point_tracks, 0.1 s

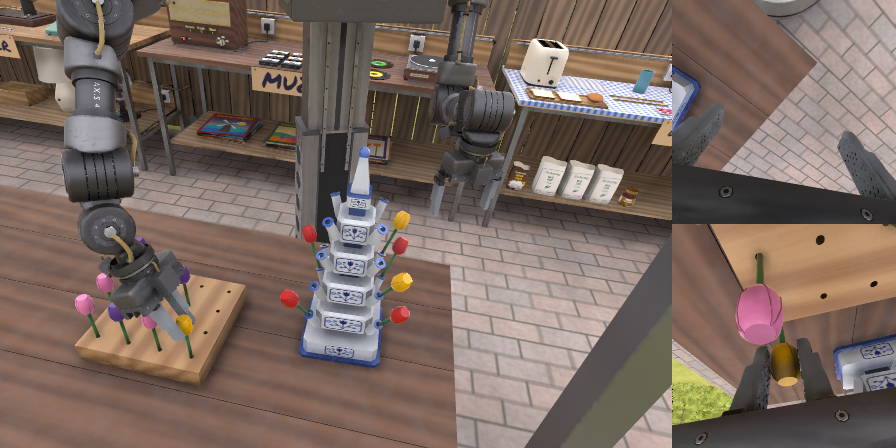R -263 174 705, 38 82 44, 22 -54 81, 26. L 264 -39 878, -7 81 59, 96 -11 26, 110. Camera 691, 7 -81 -59
0: (140.0, 270.9, 0.653)
1: (173.7, 334.9, 0.687)
2: (187.9, 315.0, 0.724)
10: (474.0, 153.5, 0.807)
11: (485.6, 201.5, 0.895)
12: (431.6, 207.7, 0.861)

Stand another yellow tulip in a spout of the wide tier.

0: (139.2, 267.8, 0.649)
1: (173.8, 331.3, 0.685)
2: (186.7, 313.3, 0.719)
10: (474.0, 153.5, 0.807)
11: (485.6, 201.6, 0.895)
12: (431.7, 207.7, 0.861)
